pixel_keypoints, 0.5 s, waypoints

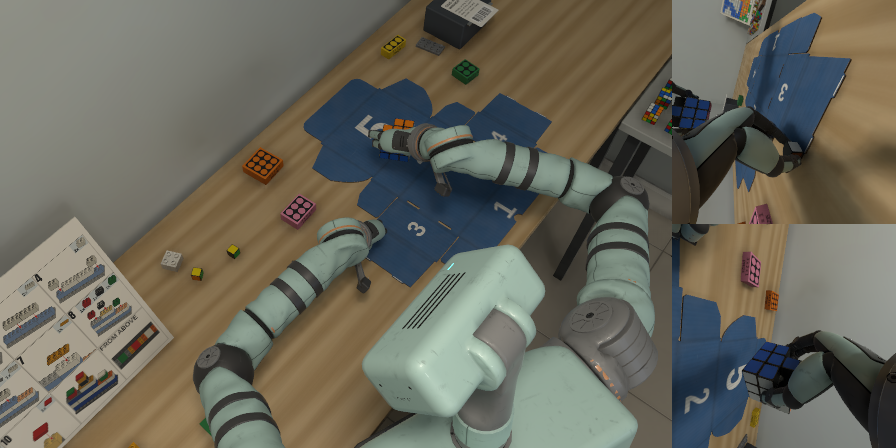R 117 -161 1324, 13 -21 97, -98 -15 11, 50, tips 13 9 104, 20 72 105, 5 72 105. L 52 40 1355, -22 30 93, -74 57 -36, 7, tips 13 -25 104, 14 -51 105, 6 -37 53. Base. Camera 1185, -1 -54 -84

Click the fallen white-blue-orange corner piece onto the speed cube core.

R516471487549467482523451487t503541486i499477496m499478494 L518521446498554451505543450t501490497i501510497m500500500 B500500500
